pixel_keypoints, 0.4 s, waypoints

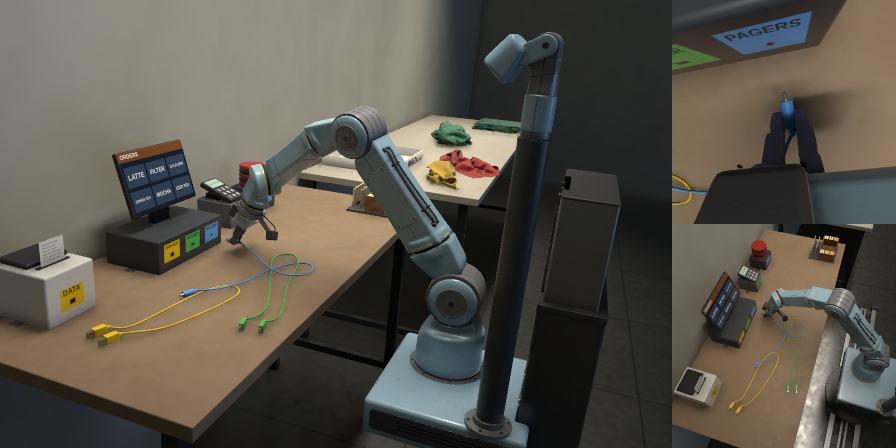R -268 41 1582, -47 78 41, 34 -27 90, 11. Base. Camera 583, 6 -95 -31

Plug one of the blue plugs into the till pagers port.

R415469505395524509399521503
